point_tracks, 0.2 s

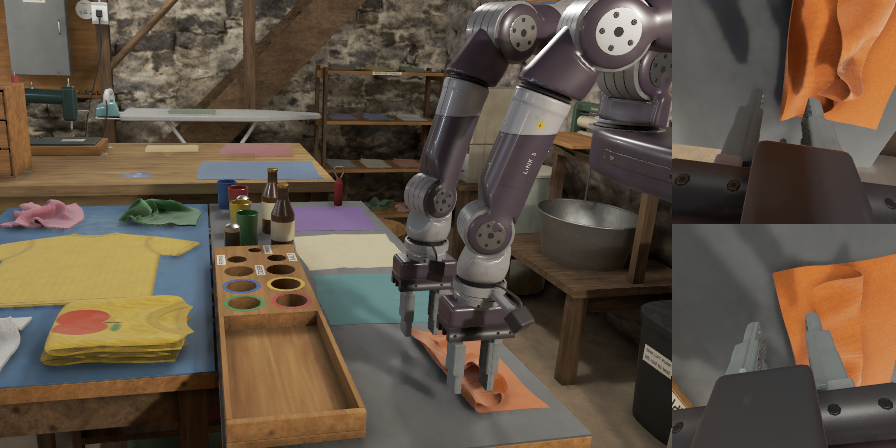R 140 170 1039, -3 96 29, 98 -3 21, 37. L 188 219 874, -3 96 28, 98 -3 20, 37. Base. Camera 486, 3 -96 -28
0: (424.3, 257.1, 1.005)
1: (402.5, 325.9, 1.033)
2: (435.1, 323.8, 1.045)
10: (476.9, 300.0, 0.840)
11: (488.0, 377.5, 0.879)
12: (450.2, 380.8, 0.868)
base: (0.000, 0.000, 0.000)

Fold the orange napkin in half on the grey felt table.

0: (424.1, 264.6, 1.009)
1: (402.3, 333.0, 1.037)
2: (434.8, 330.8, 1.049)
10: (476.9, 309.2, 0.842)
11: (487.9, 386.1, 0.882)
12: (450.2, 389.4, 0.870)
